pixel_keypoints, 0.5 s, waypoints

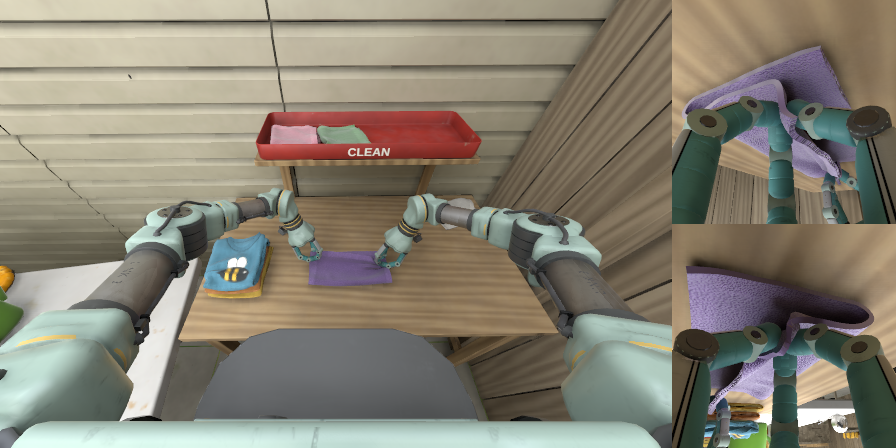R 159 133 773, -38 75 55, -8 56 -82, 1, tips 0 -11 143, 3 5 141, -7 5 143. L -73 114 788, 37 75 55, 0 -59 81, 0, tips 0 9 143, 6 -5 142, -4 -5 142. Base. Head 0 48. Camera 701, 0 -66 -75

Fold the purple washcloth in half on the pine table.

R563519501544549516545563486t500524483i474482474m529482471 L463510503479539518477554487t500475483i471518472m527519472 B500500500
